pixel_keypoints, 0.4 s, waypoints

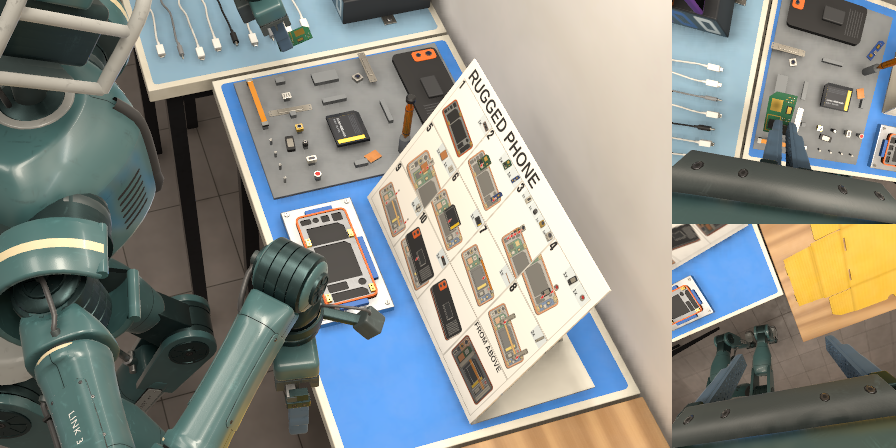R -51 177 1257, -2 61 79, 14 79 -60, 110. L -85 -300 1783, 28 54 79, 28 74 -61, 7. Base. Camera 1360, 2 -61 -79

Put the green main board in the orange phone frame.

R454645500 L448261462463348466460333464
